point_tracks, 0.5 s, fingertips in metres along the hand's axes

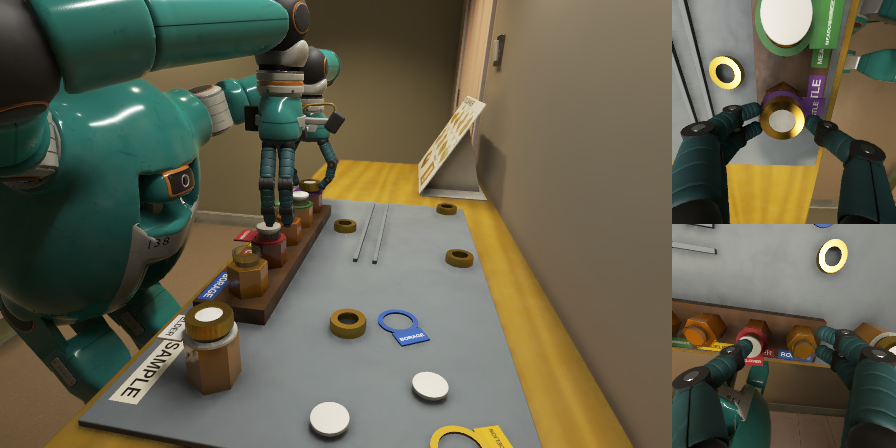R -76 -28 567, -3 93 36, 1 36 -93, 68, tips 0 -43 146, 12 42 147, -12 42 147. L -59 -96 885, -2 93 37, -98 -9 17, 45, tips 0 31 145, 12 -32 147, -12 -31 147. Base. Camera 330, 2 -93 -36
0: (279.8, 115.7, 0.524)
1: (284.8, 194.3, 0.608)
2: (277.3, 213.9, 0.526)
3 thumb: (0.000, -0.043, 0.146)
4 index: (0.012, 0.042, 0.147)
5 middle: (-0.012, 0.042, 0.147)
10: (308.2, 123.6, 0.841)
11: (293.9, 178.2, 0.891)
12: (322.8, 180.4, 0.880)
13 thumb: (0.000, 0.031, 0.145)
14 index: (0.012, -0.032, 0.147)
15 middle: (-0.012, -0.031, 0.147)
base: (0.000, 0.000, 0.000)

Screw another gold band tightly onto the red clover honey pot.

0: (290.6, 117.6, 0.554)
1: (293.9, 192.3, 0.638)
2: (288.1, 210.7, 0.555)
4 index: (0.012, 0.043, 0.147)
10: (336.0, 108.0, 0.843)
11: (314.4, 164.5, 0.881)
12: (354.4, 164.4, 0.893)
13 thumb: (0.000, 0.044, 0.145)
14 index: (0.012, -0.043, 0.147)
15 middle: (-0.012, -0.043, 0.147)
